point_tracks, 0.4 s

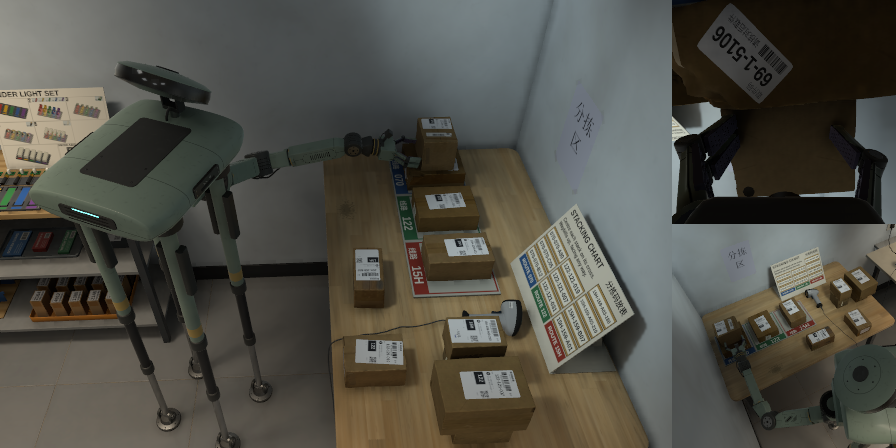R 305 -274 2196, 99 9 14, -3 -76 65, 109. Base. Camera 1438, -1 -73 -69
0: (384.7, 147.3, 2.179)
1: (417.6, 162.5, 2.154)
2: (413.6, 139.4, 2.238)
base: (0.000, 0.000, 0.000)

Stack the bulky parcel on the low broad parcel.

0: (377.1, 143.3, 2.165)
1: (410.1, 158.5, 2.140)
2: (406.3, 135.5, 2.224)
